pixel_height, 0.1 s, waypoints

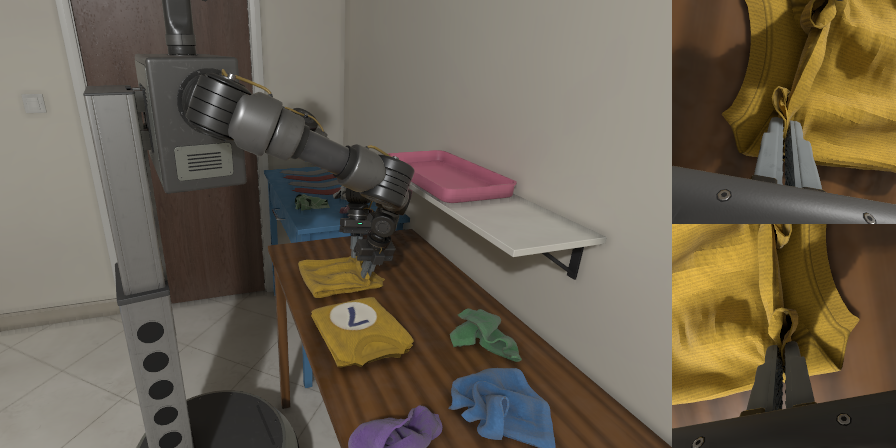R 99 655 1194, -21 95 24, 95 14 28, 5. L 73 655 1325, -4 95 -32, -95 -14 -28, 5. Base. Camera 699, 0 38 93, 100 -1 0

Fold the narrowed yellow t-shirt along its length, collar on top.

R365272044500500499517 L355253045500500499517 B501500500
